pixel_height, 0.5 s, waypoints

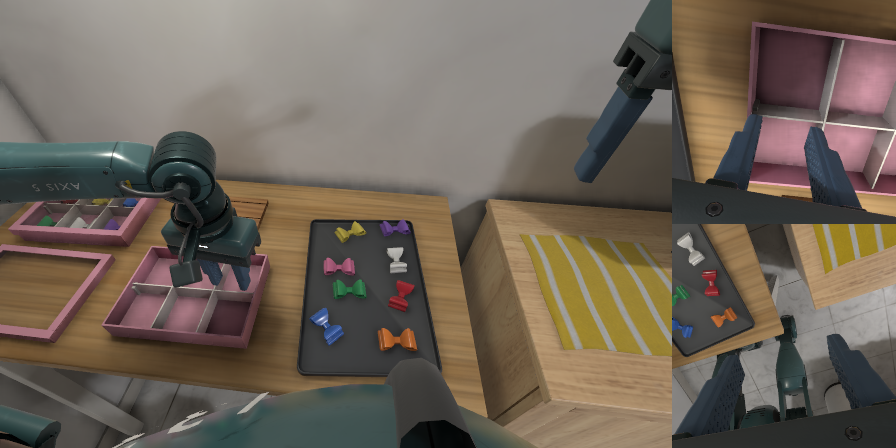R 252 163 218, 0 100 0, 98 0 -21, 68. L -163 419 286, 0 100 1, -98 -1 20, 36. Base. Head 12 46. Camera 494, 0 72 69, 100 0 0

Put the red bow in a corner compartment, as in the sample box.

R641170330 L360276068499521500500
